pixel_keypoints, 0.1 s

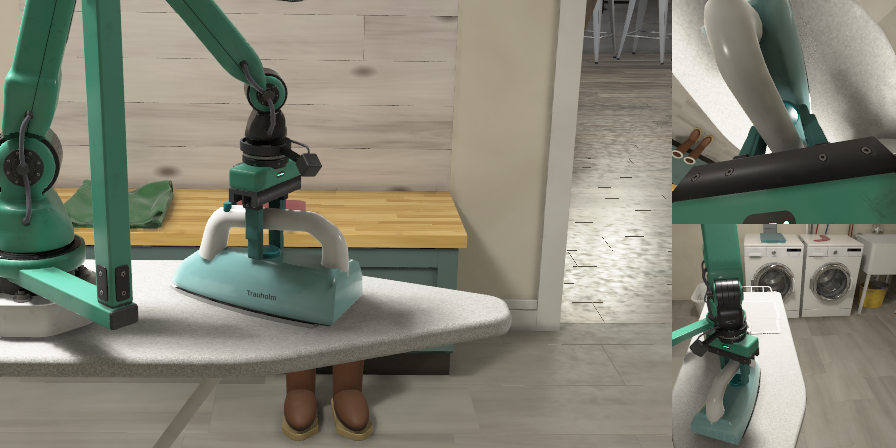R -98 30 1566, -2 95 30, -51 25 -82, 41. Camera 1475, 2 -95 -30

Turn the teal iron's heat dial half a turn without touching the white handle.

R429407500446521503412540497
